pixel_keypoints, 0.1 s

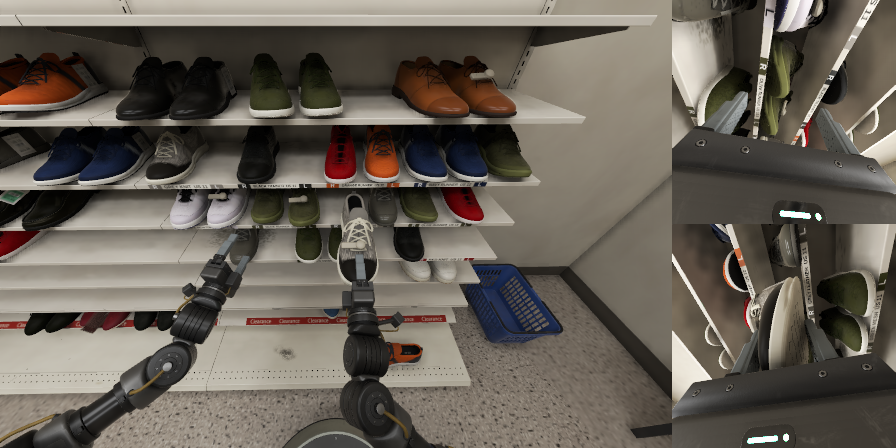R 60 110 591, 0 -75 67, 0 67 75, 55. L -278 74 645, 19 -72 67, -2 -68 -73, 94. Base. Head 0 42. Camera 1375, 0 -74 -67

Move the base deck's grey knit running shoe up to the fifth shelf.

R522599588521529584519548566 L381593500 B500500500 E500500
